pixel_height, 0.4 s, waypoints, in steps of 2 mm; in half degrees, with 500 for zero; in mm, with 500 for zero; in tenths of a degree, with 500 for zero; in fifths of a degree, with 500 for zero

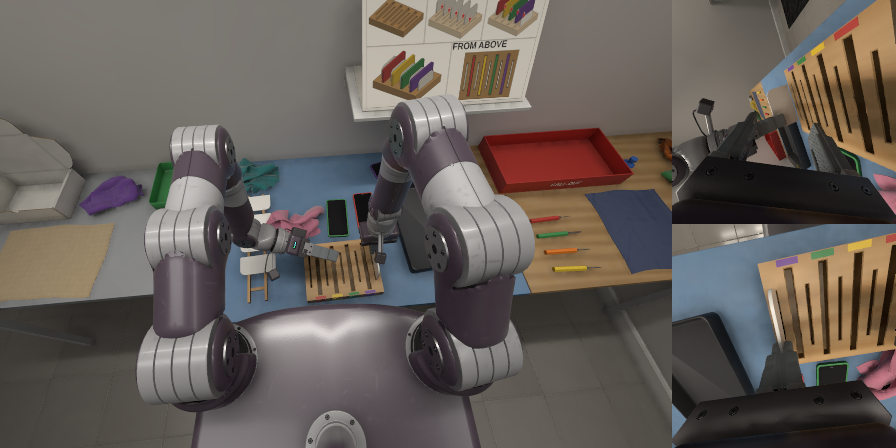R 111 783 366, 0 100 0, -99 0 -12, 3. L -22 747 330, 90 43 -8, -35 82 44, 72. Base. Head -3 60. Camera 1672, 0 87 50, 100 0 0

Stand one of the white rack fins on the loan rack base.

R373248442500501500497 L312254459520515524500 B500500500 E500499
